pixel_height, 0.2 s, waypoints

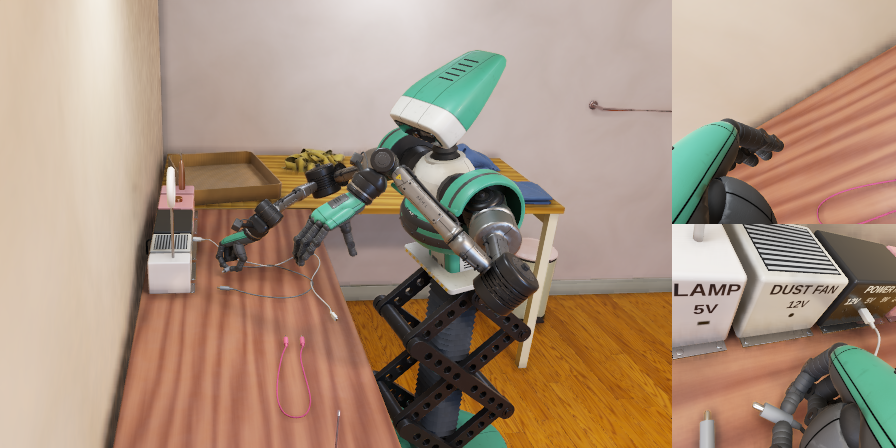R -244 865 1679, -8 98 -16, -81 3 59, 0, tips 18 35 106, 19 56 107, 6 45 62, -10 42 56, -22 42 51. L 18 574 1220, 0 100 0, 94 0 33, 96, tips 15 12 123, 21 -106 124, 4 -106 125, -12 -107 122, -28 -104 102. Base. Camera 893, 3 38 92, 100 -7 0

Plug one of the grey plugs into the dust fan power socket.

R228263049498517495499t501508497i501492496m500499501r500500500l501498501 L325252320 B500500500
